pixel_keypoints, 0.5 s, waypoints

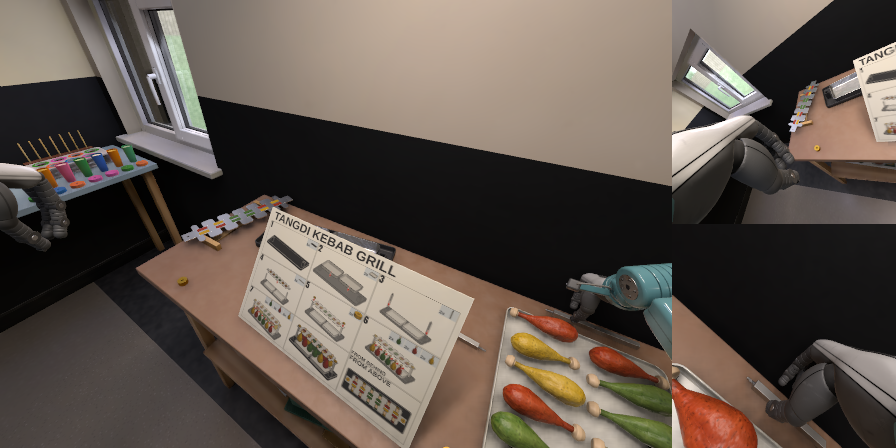R 550 199 616, 0 81 59, 55 -49 68, 15, tips 15 26 124, 15 67 125, 6 43 74. L -411 16 382, 0 81 59, 10 59 -80, 10, tips 15 -35 125, 21 -59 125, 4 -59 125. Base. Head -6 36. Camera 563, 0 -81 -59

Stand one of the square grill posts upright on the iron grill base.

R761584525732643527731630518t500502500i500499500m500500499 L149395500203528495221505505t500500500i500500500 B500500500
